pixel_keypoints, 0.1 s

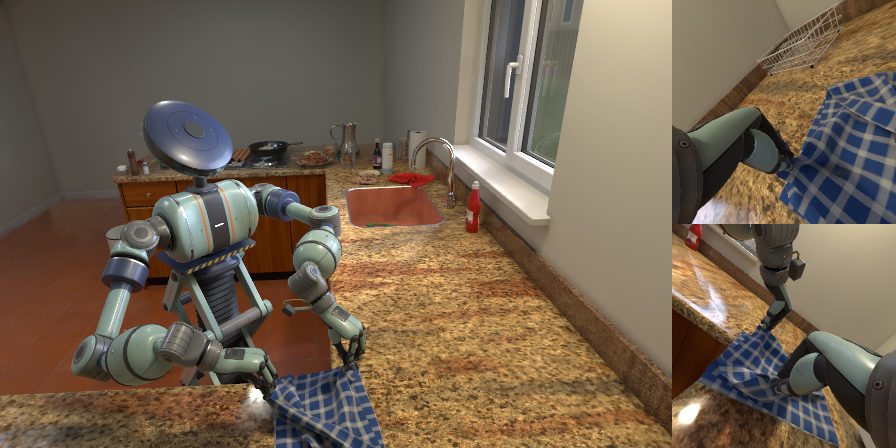R -153 358 914, 37 85 39, 93 -37 -6, 0, tips 16 39 126, 20 52 126, 8 51 127, -12 47 121. L 30 326 997, 11 93 35, -87 -8 49, 0, tips 14 -39 126, 21 -52 126, 2 -48 125, -13 -47 122. Camera 771, -3 -92 -39

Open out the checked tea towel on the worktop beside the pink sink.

R405679498t503538481i499480490m497488493r500500500 L506636498507698500516702496t505463481i498522490m503509495r500499500
